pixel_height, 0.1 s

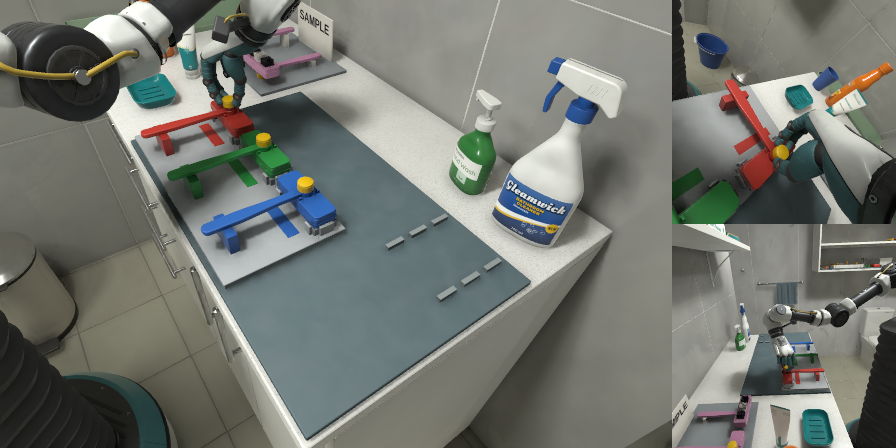R -182 398 708, 0 100 0, -88 0 48, 16, tips 14 32 124, 24 61 125, 5 63 125, -10 43 56, -22 42 51. Base. Camera 485, 3 71 70, 100 -4 0

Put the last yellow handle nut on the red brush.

R228099083500512500485t502518494i498490497m500491497r500499501l500500500 B500500500
